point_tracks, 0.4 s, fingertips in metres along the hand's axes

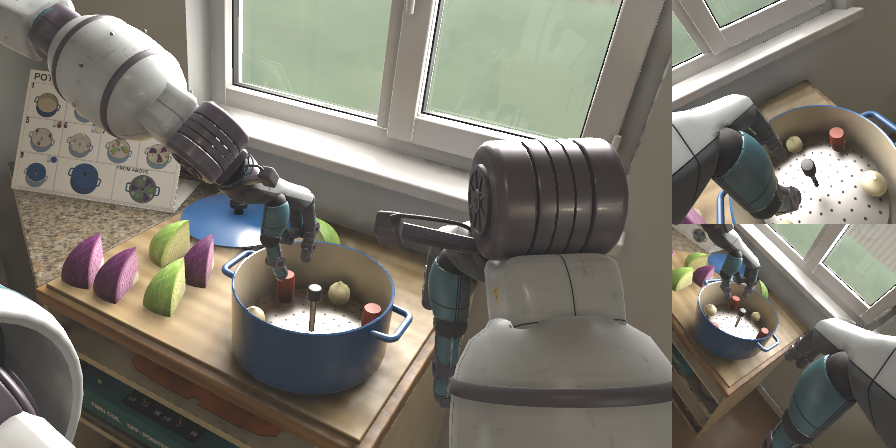R 110 118 592, -9 87 49, 11 -48 87, 119, tips 21 -14 152, 30 130 154, 6 130 154. L -68 58 914, 9 92 38, -56 36 -75, 26, tips 22 -26 153, 22 -90 155, 8 -54 93. Base. Camera 672, 9 -87 -48
0: (463.2, 237.7, 0.534)
1: (444.8, 385.1, 0.531)
2: (437.3, 297.2, 0.652)
3 thumb: (0.021, -0.014, 0.152)
4 index: (0.030, 0.130, 0.154)
5 middle: (0.006, 0.130, 0.154)
10: (283.3, 188.3, 0.868)
11: (283.5, 264.8, 0.897)
12: (301.0, 253.1, 0.931)
13 thumb: (0.022, -0.026, 0.153)
14 index: (0.022, -0.090, 0.155)
15 middle: (0.008, -0.054, 0.093)
base: (0.000, 0.000, 0.000)

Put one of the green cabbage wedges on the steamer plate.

0: (463.2, 237.5, 0.534)
1: (444.9, 384.9, 0.531)
2: (437.4, 297.2, 0.652)
5 middle: (0.006, 0.130, 0.155)
10: (239.6, 163.3, 0.921)
11: (243.5, 235.0, 0.957)
12: (251.9, 222.5, 0.996)
